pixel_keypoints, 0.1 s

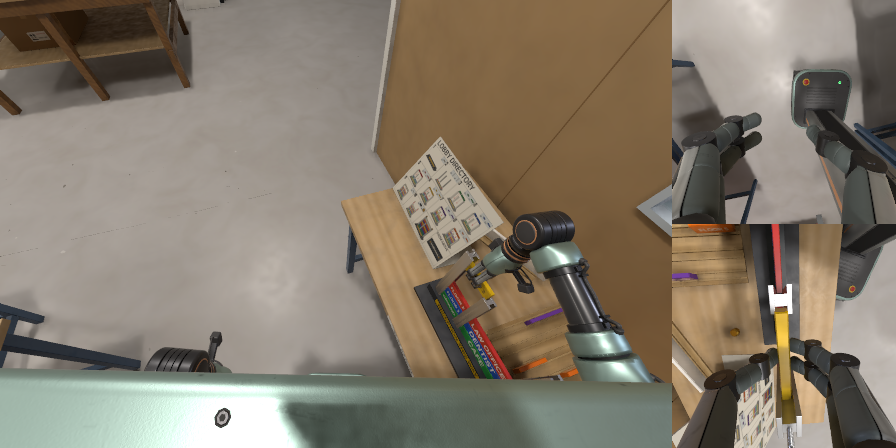R 377 143 694, -5 56 83, -95 22 -21, 6, tips 0 -12 145, 12 11 146, -12 11 146. L -250 359 604, -3 55 83, 100 7 -1, 49, tips 0 34 146, 12 -32 146, -12 -32 146. Base. Camera 942, 0 -55 -83

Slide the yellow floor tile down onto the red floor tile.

R662558543640586536634588538t500523487i500482491m500481491 L370728500406735500374732500t500500500i500500500m500500500 B500500500
